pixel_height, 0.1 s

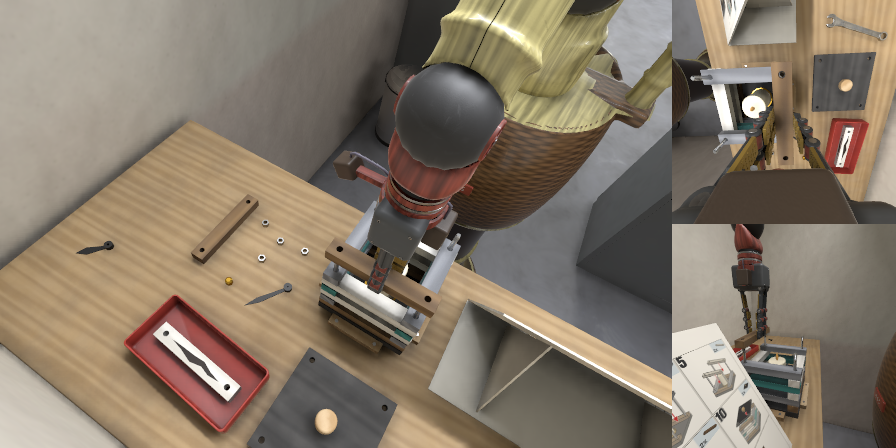R 107 482 242, 0 100 0, -52 0 -86, 27. Base. Camera 695, 7 83 55, 100 -8 0

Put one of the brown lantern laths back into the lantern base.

R382272208500500500473 B500500500
